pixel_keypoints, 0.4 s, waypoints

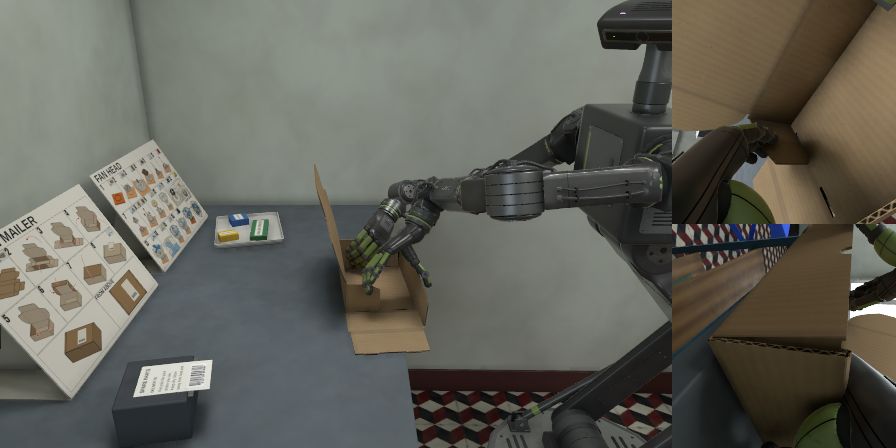R 54 92 1368, -72 66 24, 1 36 -93, 34, tips 15 23 124, 21 71 126, 4 72 125, -12 72 121, -28 74 109. L 137 140 1149, 11 99 -8, 99 -10 10, 96, tips 15 20 119, 24 -119 116, 3 -115 121, -13 -114 117, -28 -111 97. Base. Camera 605, -2 -93 -36

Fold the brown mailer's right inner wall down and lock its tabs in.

R554513505519553491520558514t503533488i499482495m501492497r500494500l500494500 L553516502586591501535601502i492513506m507505501r500500500l500500500 B500500500
